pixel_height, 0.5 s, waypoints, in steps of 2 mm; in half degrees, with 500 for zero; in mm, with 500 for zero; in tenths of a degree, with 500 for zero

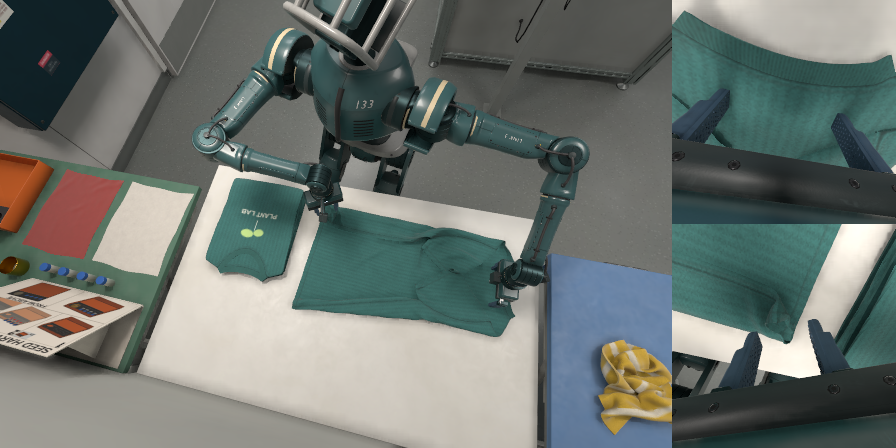R -90 981 425, 1 100 0, -96 1 -28, 51. L 443 1071 181, -1 100 0, -23 0 -97, 110. Base. Camera 1886, -6 93 35, 100 6 0

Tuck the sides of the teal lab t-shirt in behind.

R333212446499435500500 L493285406500500500500 B500500500
